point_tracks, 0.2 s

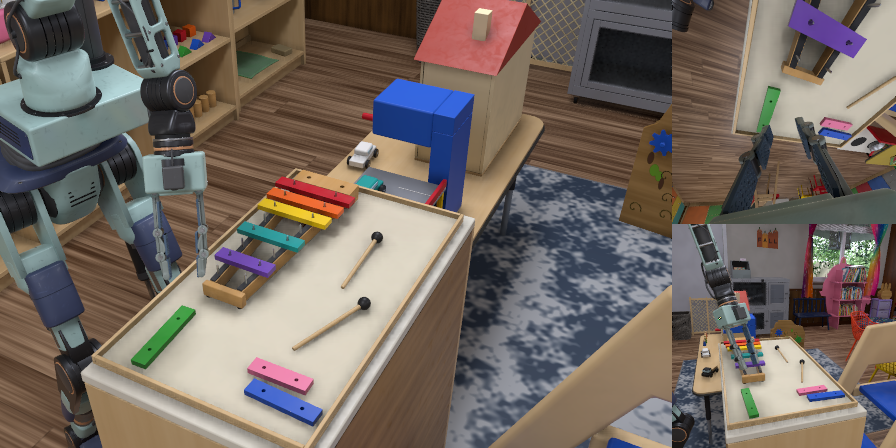R -251 66 1225, 5 99 14, 99 -7 11, 42. Camera 888, 0 -81 -58
0: (176.4, 190.8, 1.208)
1: (163.5, 264.7, 1.222)
2: (201.7, 261.9, 1.228)

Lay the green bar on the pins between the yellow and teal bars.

0: (171.0, 199.7, 1.195)
1: (153.0, 272.5, 1.213)
2: (190.9, 273.4, 1.211)
